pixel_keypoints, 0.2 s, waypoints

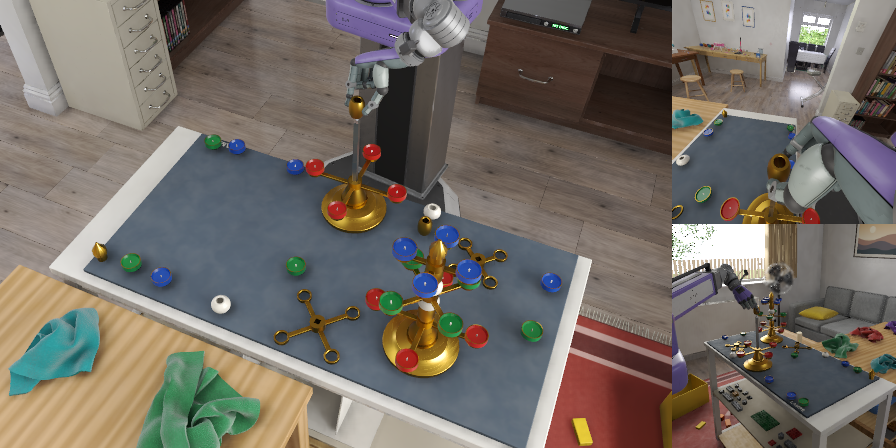R 41 -237 1326, -31 87 39, -79 -46 40, 10, tips 15 24 122, 15 66 123, 7 32 70, -8 29 64, -17 31 56. Base. Camera 1163, 0 -65 -76

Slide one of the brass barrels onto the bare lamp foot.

R540242509524331511515325507t503520494i503480495m500500501r500499499l501500500 B500500500
